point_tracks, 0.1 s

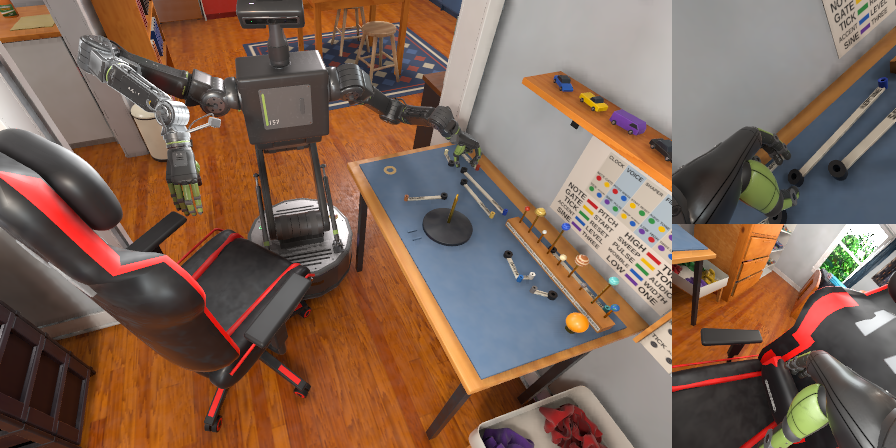R -383 -78 1012, 1 67 74, 21 72 -66, 96, tips 15 -12 123, 21 106 124, 4 106 125, -13 107 122, -28 104 102. L 484 -226 1359, 12 71 69, -99 15 2, 38, tips 15 -21 124, 24 -73 125, 6 -74 125, -10 -40 66, -21 -39 59. Base. Camera 1604, -1 -67 -74
0: (183.8, 160.4, 0.923)
1: (198.1, 181.5, 1.050)
2: (196.5, 209.5, 0.973)
3: (0.015, -0.012, 0.123)
4: (0.021, 0.106, 0.124)
5: (0.004, 0.106, 0.125)
6: (-0.013, 0.107, 0.122)
7: (-0.028, 0.104, 0.102)
10: (468.7, 134.1, 1.276)
11: (456.7, 163.6, 1.360)
12: (472.1, 161.3, 1.358)
13: (0.015, -0.021, 0.124)
14: (0.024, -0.073, 0.125)
15: (0.006, -0.074, 0.125)
16: (-0.010, -0.040, 0.066)
17: (-0.021, -0.039, 0.059)
base: (0.000, 0.000, 0.000)

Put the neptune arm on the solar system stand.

0: (183.8, 160.4, 0.923)
1: (198.1, 181.6, 1.050)
2: (196.5, 209.5, 0.973)
10: (468.3, 135.0, 1.279)
11: (456.4, 164.3, 1.363)
12: (471.8, 162.0, 1.361)
15: (0.006, -0.073, 0.125)
16: (-0.010, -0.041, 0.065)
